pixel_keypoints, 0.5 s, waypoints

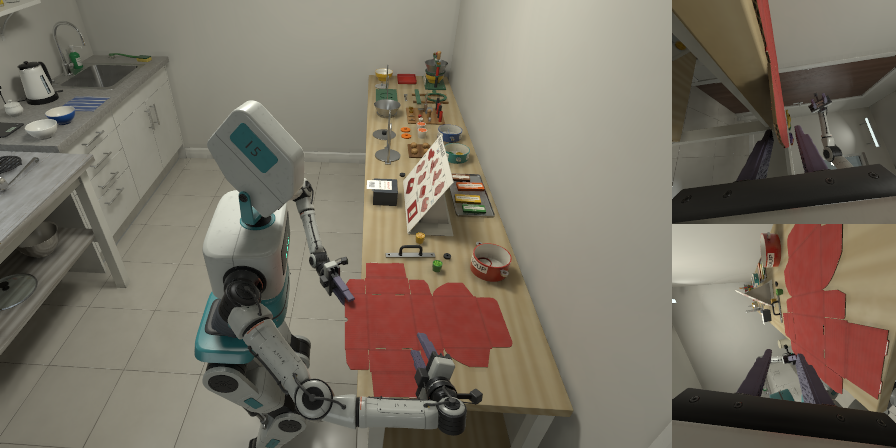R 227 332 1200, -9 -33 94, -27 92 30, 45. L 50 280 1556, 46 53 -71, 0 -80 -60, 40. Base. Camera 1166, 0 -80 -61

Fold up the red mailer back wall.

R595722500 L498585500513613508513619493 B500500500
